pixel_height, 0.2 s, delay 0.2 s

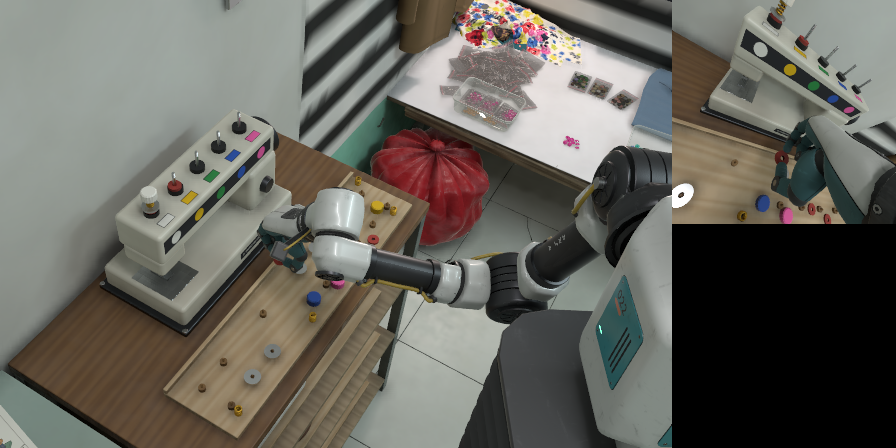R -17 1083 870, -1 100 0, -70 0 72, 8, tips 18 30 107, 18 62 108, 7 45 65, -10 41 57, -22 41 52. Base. Camera 1207, 5 75 66, 100 -7 0

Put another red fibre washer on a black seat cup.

R262204222500486500492t500503498i501496498m500500500r500502499l500501500 B500500500
